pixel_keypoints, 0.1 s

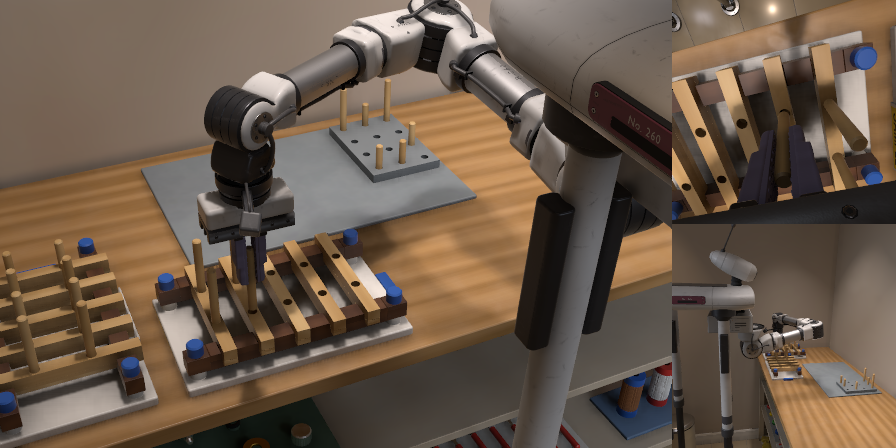R -111 62 1195, 0 82 57, -92 22 -31, 11. Base. Camera 855, 0 -82 -57

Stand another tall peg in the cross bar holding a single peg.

R409462504421574502407579505 B500500500
